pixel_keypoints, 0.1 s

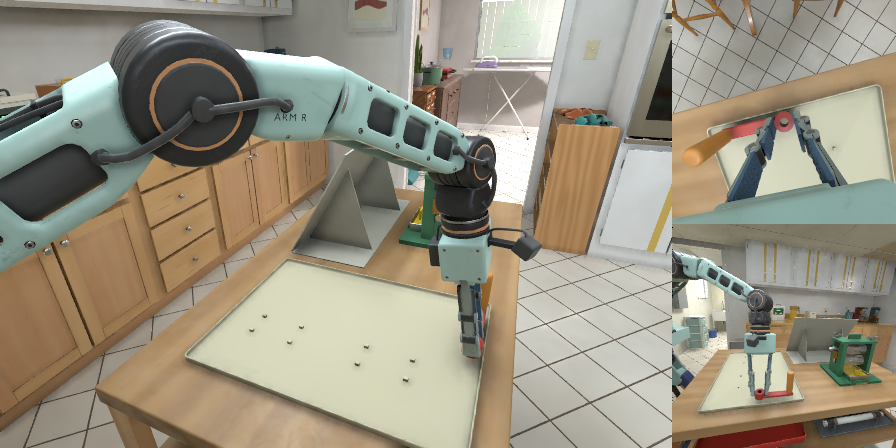R 215 174 606, 18 92 36, -41 40 -82, 31. Base. Camera 487, -3 -90 -44

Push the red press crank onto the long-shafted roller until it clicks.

R631535482638622484633647500 B500500500
